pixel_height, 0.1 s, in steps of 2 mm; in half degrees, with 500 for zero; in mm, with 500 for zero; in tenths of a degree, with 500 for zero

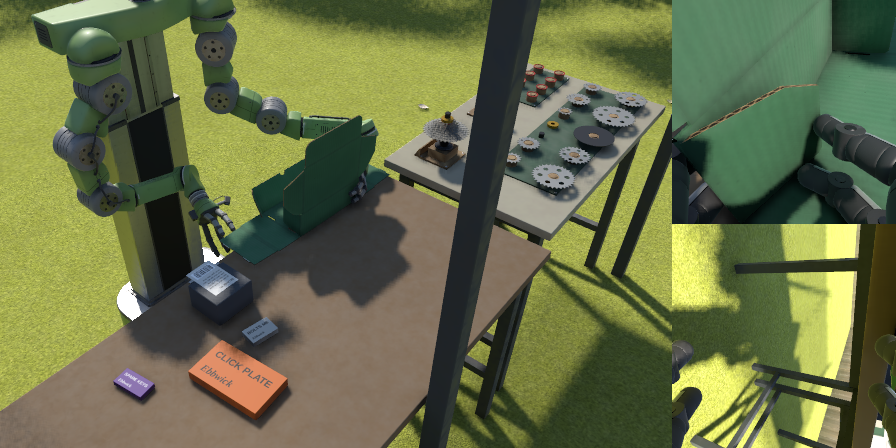R -330 1294 1509, 54 42 -73, 25 -91 -34, 120, tips 18 -68 147, 18 68 146, -18 68 146, -18 -68 147. L 40 1191 1614, -26 38 -89, -93 14 33, 37, tips 19 27 146, 18 -26 147, -18 -25 147, -18 18 143. Base. Camera 2002, 1 63 78, 100 -1 0

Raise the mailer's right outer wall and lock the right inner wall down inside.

R229247348499492500502t500499500i500501500m500501500r500499500 L343197400502501502498t500500500i500502499m500502500r500505503 B500500500
